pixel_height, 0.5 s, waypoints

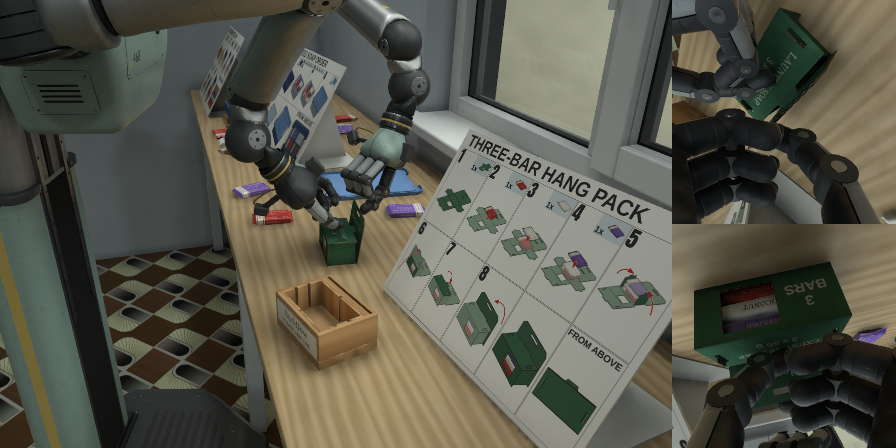R -1 449 961, 63 75 21, -15 -15 98, 0, tips 0 0 145, 23 11 108, 0 11 108, -23 11 108. L 56 421 968, -33 88 -33, 63 47 62, 0, tips 0 -4 143, 23 -11 108, 0 -12 108, -23 -11 109. Base. Camera 515, 0 43 90, 100 0 0

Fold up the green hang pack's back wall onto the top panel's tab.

R336223062501500501500t500493503i500500500m500501500r500500500 L357210086499500501500t500505502i500500499m500500500r500500500 B500500500
